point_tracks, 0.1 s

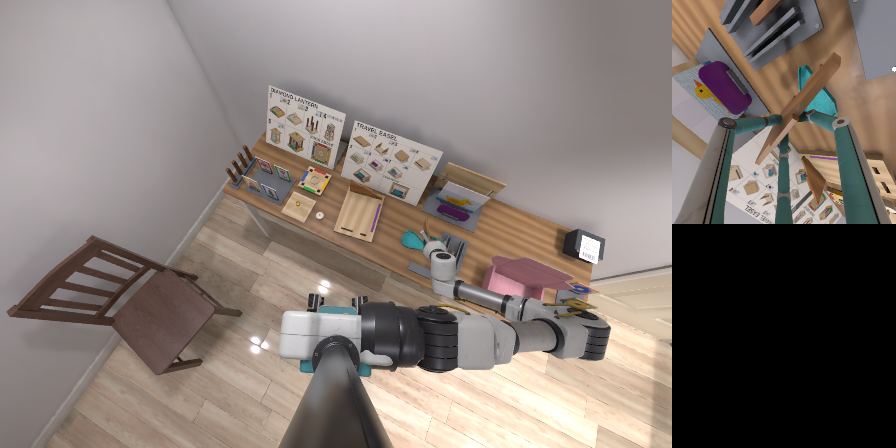R 404 59 1176, 14 -28 95, -98 12 18, 14, tips 0 -9 199, 13 8 199, -14 8 199. Base. Camera 1235, -1 -36 -93
0: (432.0, 246.4, 1.062)
1: (430.5, 236.1, 1.173)
2: (422.5, 236.9, 1.179)
3: (0.000, -0.009, 0.199)
4: (0.013, 0.008, 0.199)
5: (-0.014, 0.008, 0.199)
base: (0.000, 0.000, 0.000)

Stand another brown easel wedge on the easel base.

0: (417.6, 243.5, 1.070)
1: (412.8, 233.0, 1.184)
2: (408.3, 234.4, 1.187)
3: (0.000, 0.005, 0.193)
4: (0.010, -0.004, 0.196)
5: (-0.011, -0.005, 0.197)
